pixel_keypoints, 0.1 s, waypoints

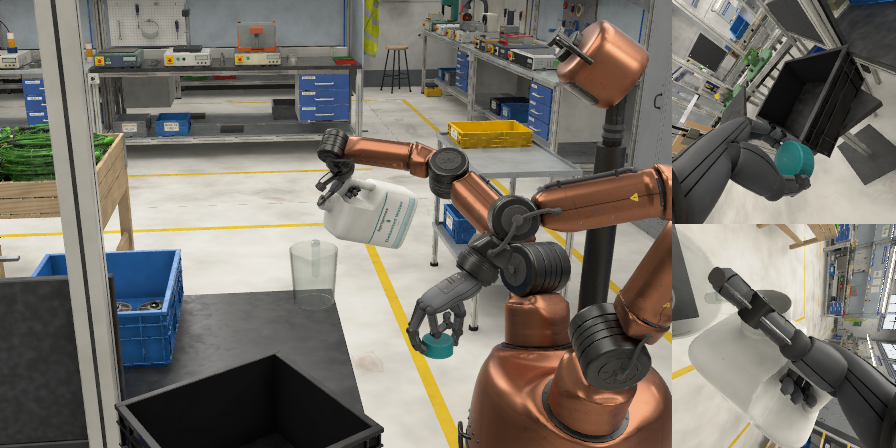R 55 -60 2052, 55 77 33, -30 -19 94, 5, tips 103 4 28, 22 19 66, 4 24 70, -11 30 65. L 151 177 1136, 1 94 33, 96 -10 27, 40, tips 13 -12 104, 20 -65 105, 5 -65 105, -8 -36 47. Camera 897, 0 -94 -33

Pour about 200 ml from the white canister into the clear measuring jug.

R495410497522463496518460500t500500500i499504507m500500500r500498485 L603565498613672496586678500t503467490i498518496m500518495r500501501
